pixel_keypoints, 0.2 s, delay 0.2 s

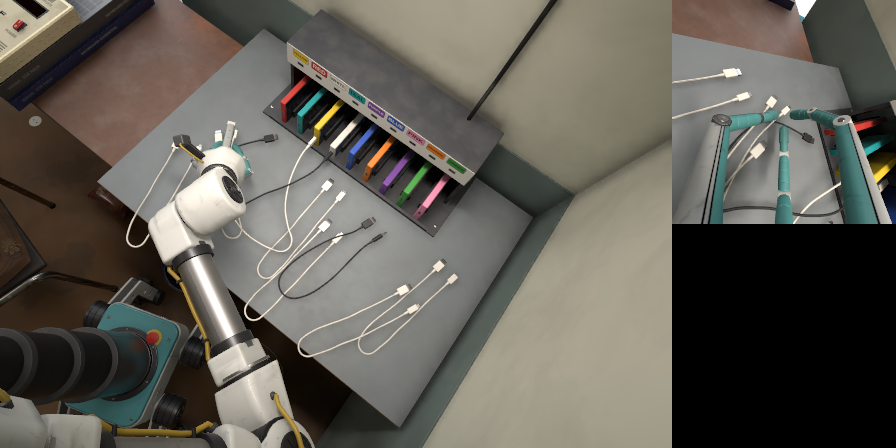R -225 -171 864, -15 -48 87, 96 -27 1, 20, tips 0 -16 199, 14 9 200, -14 8 199. Base. Camera 841, 8 -31 -95

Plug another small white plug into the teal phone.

R389395516388370514402364514t500505500i496497500m504498500 B500500500
